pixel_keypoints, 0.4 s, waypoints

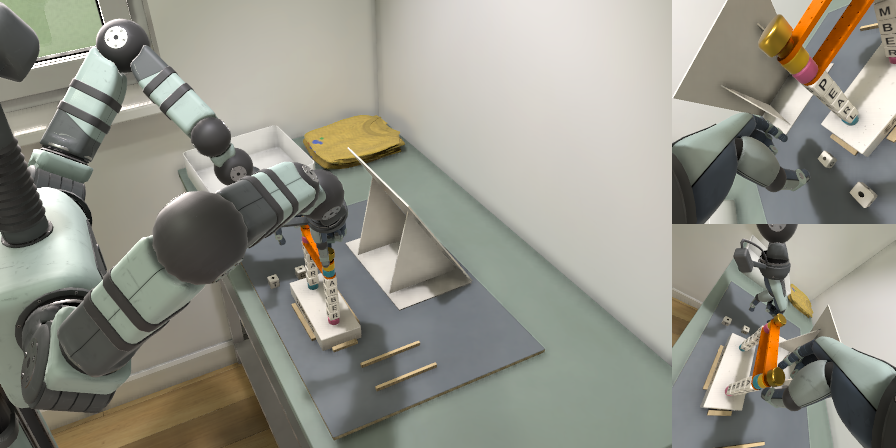R -15 47 1089, 7 81 58, 10 -58 81, 19, tips 13 17 105, 13 62 106, 6 36 62, -8 34 55. L -77 25 1295, 7 80 59, -96 21 -18, 31, tips 13 -10 104, 13 -69 105, 6 -36 62, -8 -34 55. Base. Camera 1629, -7 -81 -58

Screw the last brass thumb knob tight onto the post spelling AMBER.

R484450500500548503481532499t500500500i500499500m500500501r500500500 L454441500447521500474513501t500500500i500500500m500500500r500500500 B500500500
